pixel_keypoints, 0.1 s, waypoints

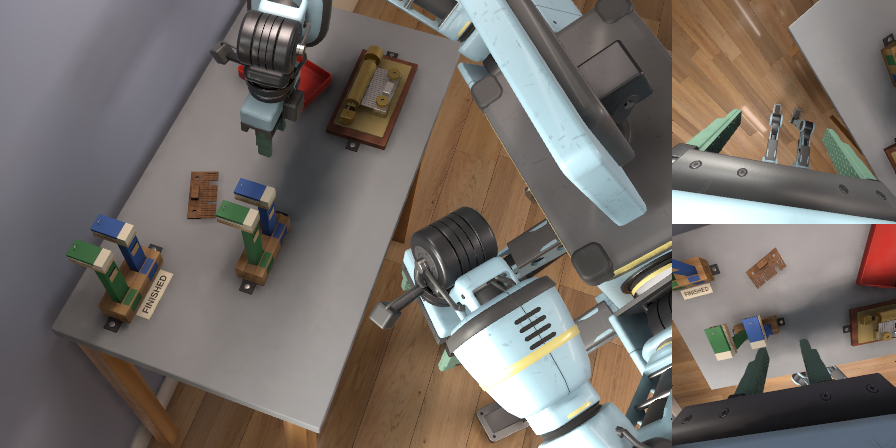R -98 -135 1110, -6 47 88, 34 -82 46, 43. L 122 129 954, -2 50 87, -35 -82 46, 110. Base. Camera 1127, 2 -50 -87

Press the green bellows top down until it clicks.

done
